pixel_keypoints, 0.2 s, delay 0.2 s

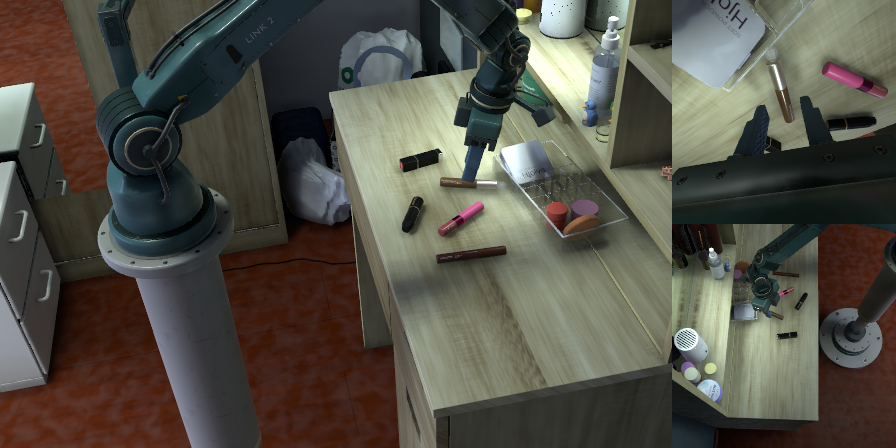R 218 -94 1317, -12 74 67, -22 63 -74, 38. Camera 825, -9 -77 -63

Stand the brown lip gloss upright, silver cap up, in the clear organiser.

R651341513
